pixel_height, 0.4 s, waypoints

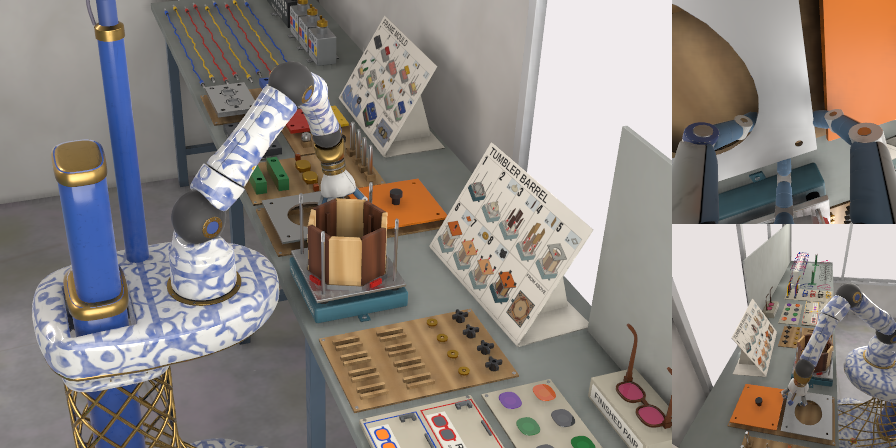R 27 1324 2120, 19 98 -10, 87 -22 -44, 64, tips 0 -37 146, 35 21 146, -36 21 146. Base. Camera 1349, 0 53 85, 100 0 0

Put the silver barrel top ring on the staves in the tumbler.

R345220035500500501486t500521494i472484490m528483490 B500500500
